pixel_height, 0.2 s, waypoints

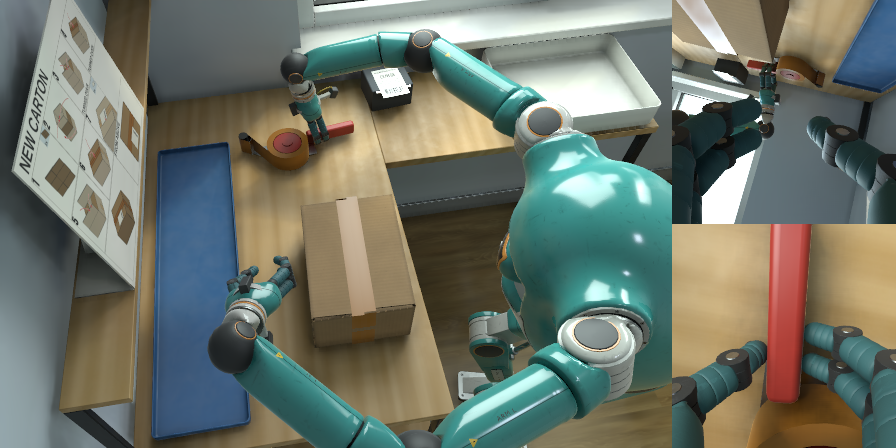R -71 1108 1100, 17 98 8, 39 1 -92, 22, tips 0 -19 145, 12 21 147, -12 19 146. L -140 868 527, 7 52 85, -97 22 -6, 31, tips 0 25 146, 12 -23 147, -12 -23 147. Base. Camera 1144, -2 81 58, 100 2 0

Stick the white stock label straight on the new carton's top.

R316132036500500500518t500489500i500508500m500510500 L265269276500500500501t500500500i500500500m500500500 B500500500
